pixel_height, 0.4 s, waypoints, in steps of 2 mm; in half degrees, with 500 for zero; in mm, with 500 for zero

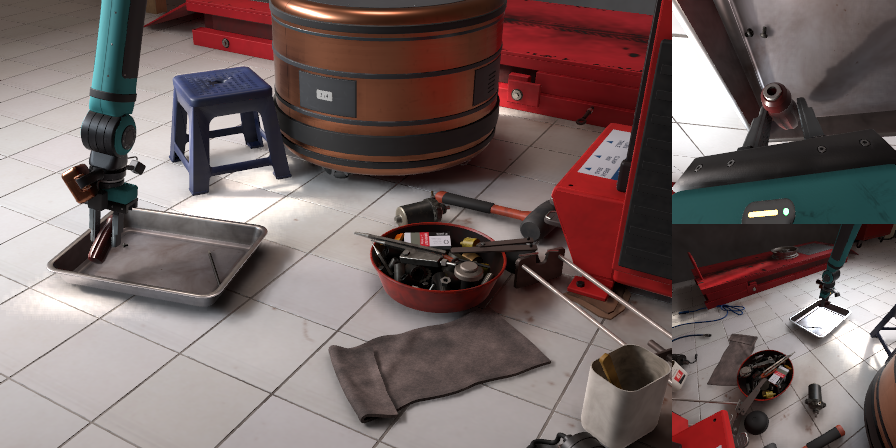R -476 763 1353, -15 98 -10, 95 12 -28, 36. Camera 836, -1 48 88, 100 1 0

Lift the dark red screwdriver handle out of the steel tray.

R120237045555490481464
